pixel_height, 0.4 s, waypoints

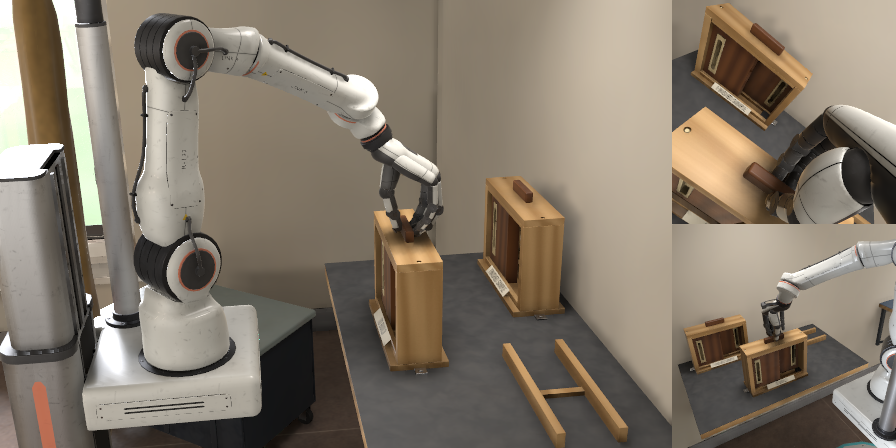R 127 623 1654, -8 100 -1, 98 8 15, 12, tips 22 49 176, 29 82 178, 6 82 176, -18 81 172, -39 80 155. Base. Camera 880, -1 35 94, 100 3 0

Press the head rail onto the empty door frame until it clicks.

R405221260499500502489t503533487i499481493m500494498r501498499l500500500 B500500500
